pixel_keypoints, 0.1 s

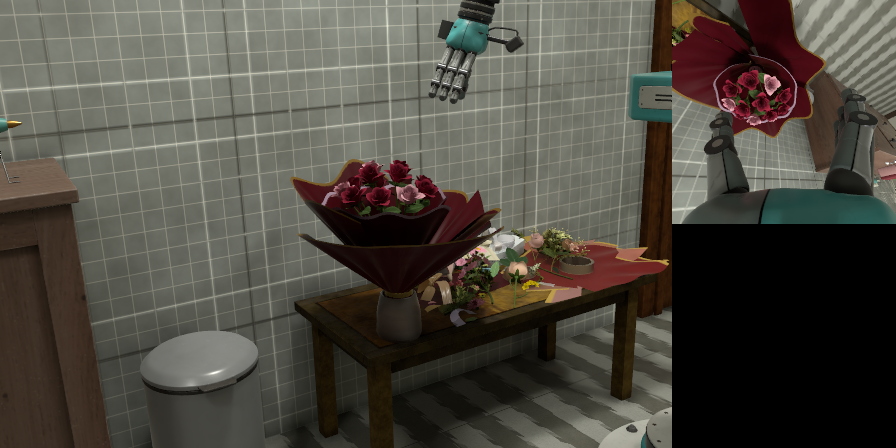R 208 -233 1147, -23 93 30, -41 19 -89, 106, tips 0 -64 122, 19 63 123, 0 63 123, -19 62 123. Camera 604, -6 -97 -25

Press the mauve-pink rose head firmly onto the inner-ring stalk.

done
